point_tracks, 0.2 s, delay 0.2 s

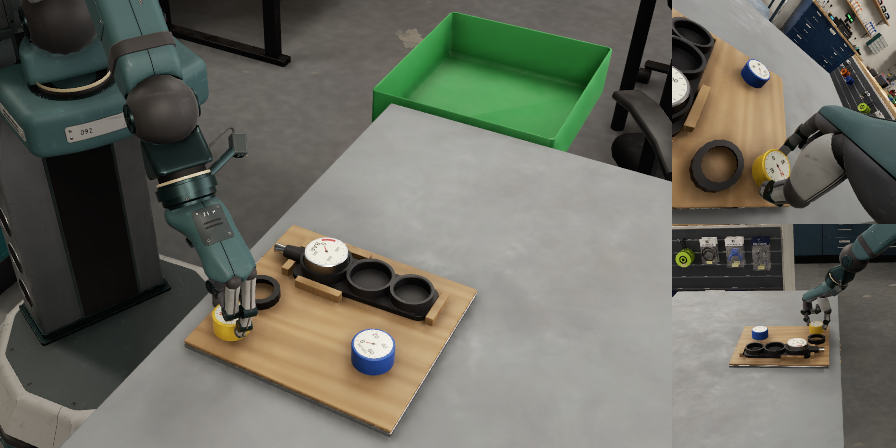R -119 100 970, -4 79 61, 53 53 -66, 24, tips 15 19 124, 15 72 126, 6 44 66. Camera 726, 0 -78 -63
0: (225.2, 227.7, 0.897)
1: (220.5, 300.5, 0.985)
2: (238.0, 323.8, 0.956)
3: (0.015, 0.019, 0.124)
4: (0.015, 0.072, 0.126)
5: (0.006, 0.044, 0.066)

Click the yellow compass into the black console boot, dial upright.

0: (240.4, 220.6, 0.912)
1: (222.0, 305.8, 0.979)
2: (238.7, 318.4, 0.964)
3: (0.015, 0.026, 0.124)
4: (0.016, 0.064, 0.125)
